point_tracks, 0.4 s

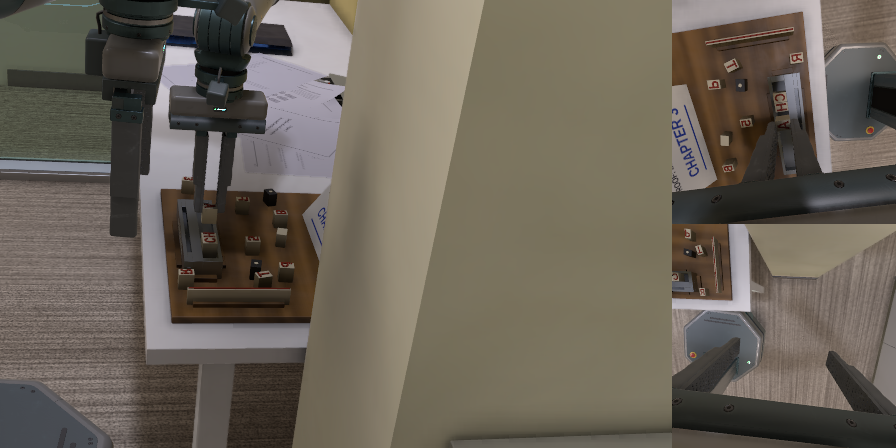R -205 -33 913, -14 88 46, 10 47 -88, 128. L -181 -31 1308, -14 88 45, -97 -3 -25, 20. Camera 686, 13 -88 -45
0: (134.8, 76.0, 0.859)
1: (137.2, 159.8, 0.978)
2: (122.1, 224.9, 0.848)
10: (215.5, 123.4, 1.254)
11: (194.6, 200.6, 1.304)
12: (222.4, 201.6, 1.313)

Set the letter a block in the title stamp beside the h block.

10: (214.3, 137.8, 1.265)
11: (195.6, 214.0, 1.315)
12: (219.8, 214.7, 1.323)
